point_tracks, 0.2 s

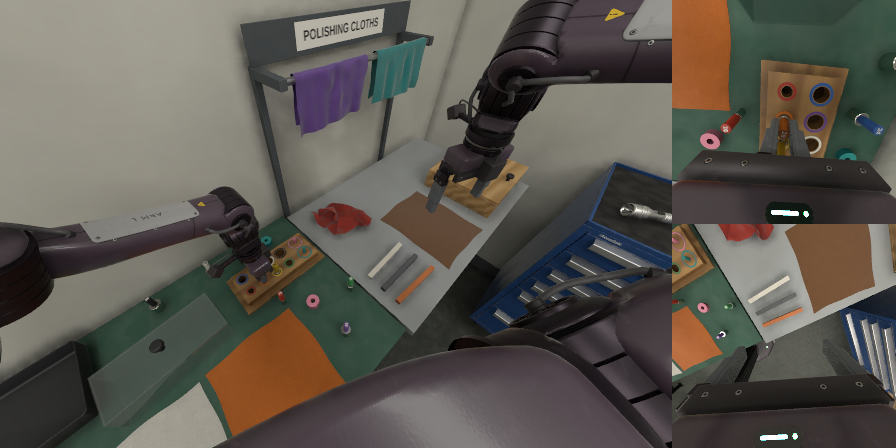R 252 -55 488, 0 66 75, 92 -29 25, 110. L -218 153 675, 0 66 76, -69 -55 47, 14. Base. Camera 679, 0 -66 -75
0: (481.1, 145.5, 0.397)
1: (428.7, 205.4, 0.471)
2: (477.5, 189.5, 0.504)
10: (249.1, 252.3, 0.585)
11: (257.4, 271.5, 0.683)
12: (263.7, 279.0, 0.667)
base: (0.000, 0.000, 0.000)

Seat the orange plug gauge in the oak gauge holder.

0: (481.0, 145.6, 0.397)
1: (428.7, 205.5, 0.471)
2: (477.5, 189.5, 0.504)
10: (249.7, 253.0, 0.587)
11: (259.2, 273.5, 0.683)
12: (262.9, 277.9, 0.674)
